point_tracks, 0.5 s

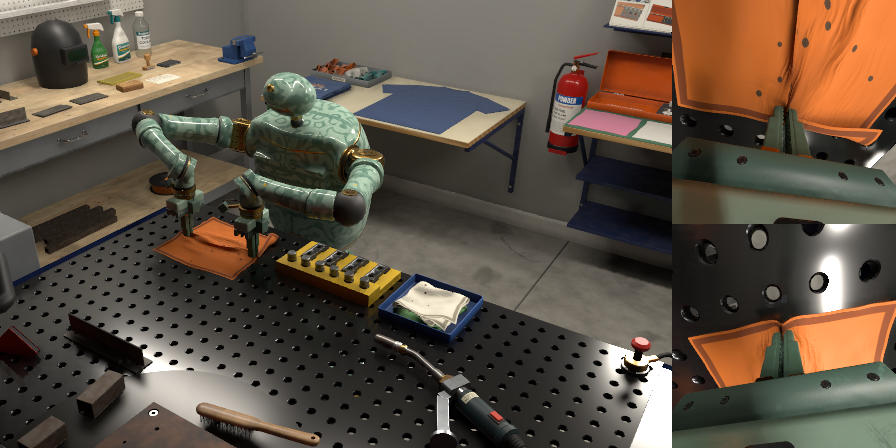R -447 23 2112, -2 89 46, 56 -38 74, 2. L -237 81 2006, -2 89 46, 47 -40 79, 5. Base. Camera 1026, 1 -88 -47
0: (183.7, 194.6, 2.057)
1: (184.3, 232.0, 2.104)
2: (189.6, 229.2, 2.121)
10: (250.6, 213.8, 1.950)
11: (254.6, 249.3, 2.016)
12: (249.7, 253.1, 1.996)
base: (0.000, 0.000, 0.000)

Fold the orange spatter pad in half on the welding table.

0: (183.2, 186.5, 2.046)
1: (183.6, 224.4, 2.092)
2: (188.4, 222.0, 2.107)
10: (250.2, 206.1, 1.936)
11: (254.1, 242.6, 2.000)
12: (248.4, 246.2, 1.979)
